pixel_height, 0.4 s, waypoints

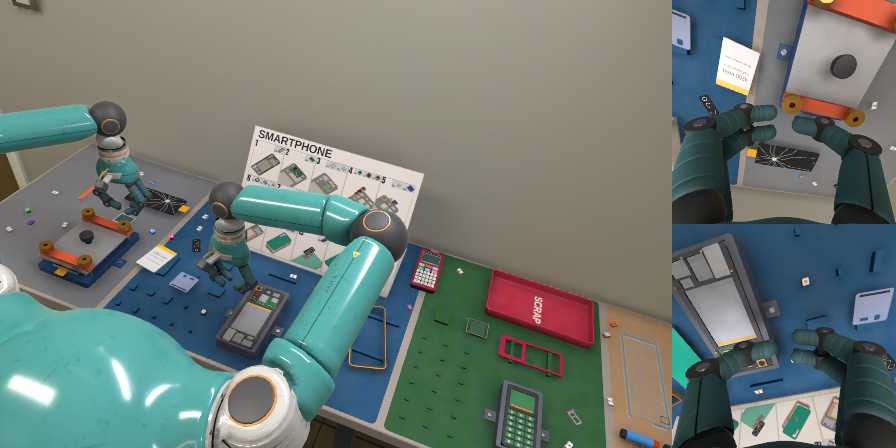R -150 818 729, -2 100 0, -85 -2 53, 14, tips 0 -17 129, 12 15 130, -12 14 130. L -420 771 899, -2 100 -3, -99 -2 16, 14, tips 0 17 129, 12 -15 131, -12 -15 130. Base. Camera 881, 6 65 76, 100 -9 0

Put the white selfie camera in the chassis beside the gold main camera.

R205296051501496499499t500500500i500500500m500500500 L124209110500500500499t500499499i500499500m500500500 B500500500
